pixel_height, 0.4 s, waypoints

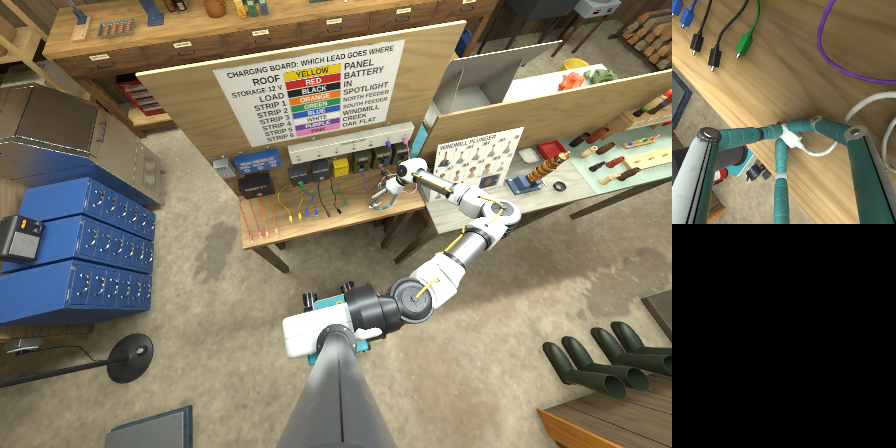R 187 1031 520, -47 87 -16, 82 50 27, 10, tips 0 -8 197, 13 4 199, -12 3 198. Base. Camera 1048, 0 93 37, 100 1 0

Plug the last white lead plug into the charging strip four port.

R372206017499500502503t500493501i499504500m500505500 B500501500
